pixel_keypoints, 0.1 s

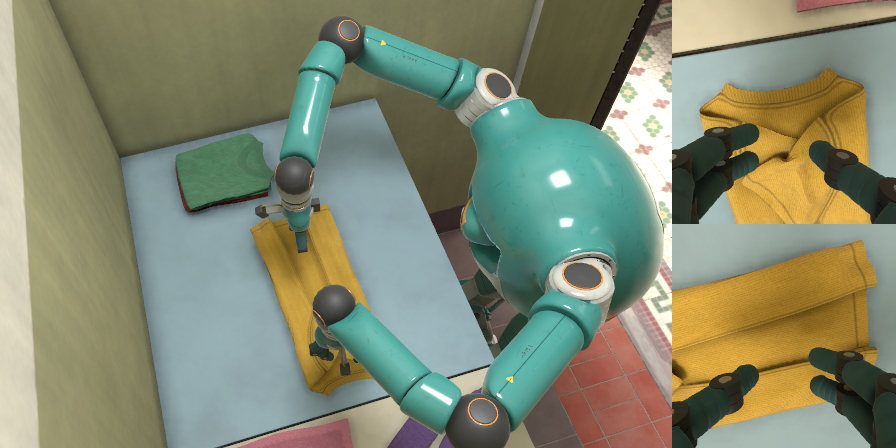R -79 25 1467, -1 49 87, -17 -86 48, 37, tips 0 -28 145, 12 26 147, -12 27 146. L 14 256 1341, 7 51 86, -99 12 1, 37, tips 0 27 145, 12 -26 147, -12 -26 147. Base. Camera 1340, -2 -55 -84

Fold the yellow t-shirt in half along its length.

R459494486464558484460520488t500500500i500500500m500500500 L512655500496689501528691499t500500500i500500500m500499500 B500500500
